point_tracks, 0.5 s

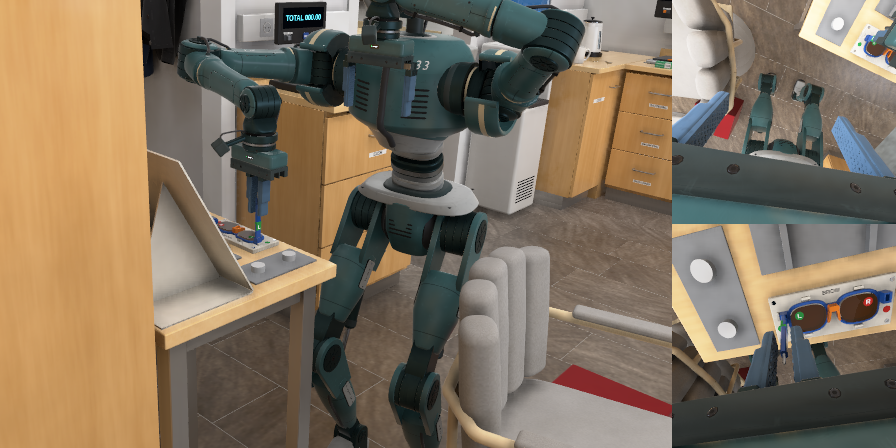R -153 -32 1396, -6 93 36, -76 -27 58, 16. L 75 -220 1312, -5 93 36, -85 -23 48, 110. Base. Camera 564, 5 -93 -36
0: (258.2, 147.4, 1.354)
1: (263.3, 209.2, 1.386)
2: (250.5, 204.4, 1.407)
10: (380.7, 36.8, 1.269)
11: (345.6, 98.3, 1.343)
12: (407.4, 109.1, 1.281)
base: (0.000, 0.000, 0.000)

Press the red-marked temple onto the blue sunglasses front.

0: (251.9, 120.1, 1.339)
1: (258.9, 183.7, 1.368)
2: (242.7, 178.2, 1.395)
10: (380.7, 36.8, 1.269)
11: (345.5, 98.4, 1.343)
12: (407.3, 109.1, 1.281)
